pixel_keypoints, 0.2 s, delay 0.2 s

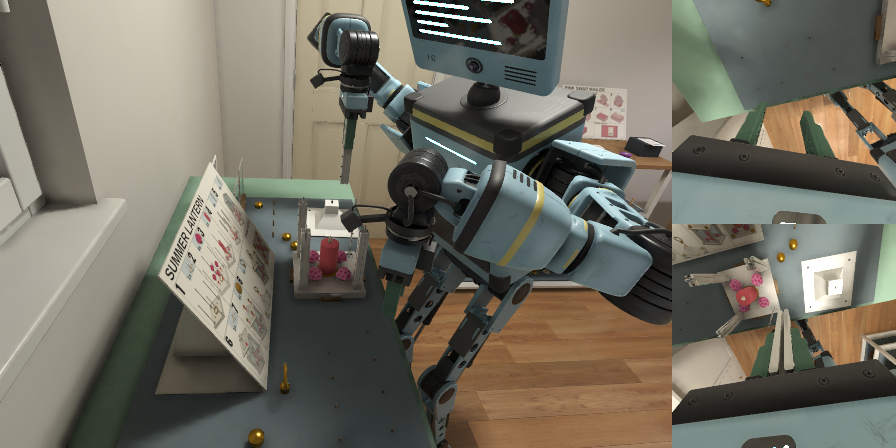R 29 -197 961, -9 86 51, -12 -52 85, 20. L 92 119 639, -8 86 51, 35 -45 82, 47. Base. Camera 1514, 8 -86 -51

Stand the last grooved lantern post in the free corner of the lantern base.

R532309465526391472524384463 L570516501561592501551630501 B500500500
